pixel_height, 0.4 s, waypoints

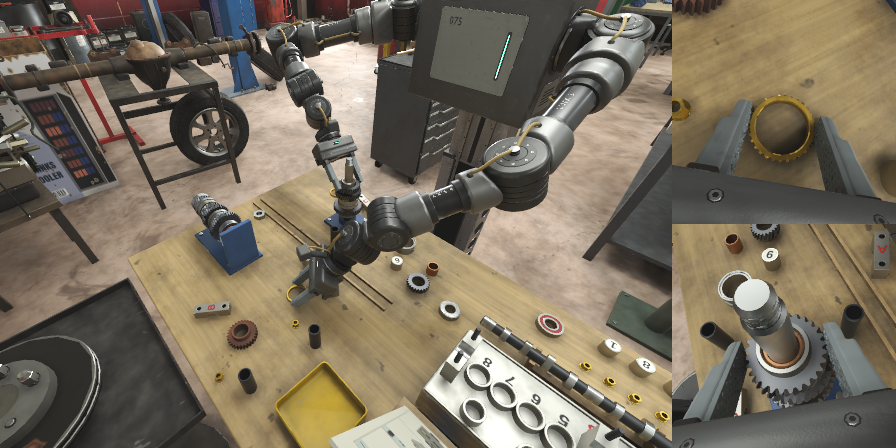R 35 472 699, 40 66 -64, -85 0 -53, 61. L -89 602 436, -65 76 -2, -4 0 100, 51. Base. Camera 618, 0 67 75, 100 0 0

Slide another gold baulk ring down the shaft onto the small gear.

R347181147500500500512 L296275067500510500489 B500500500
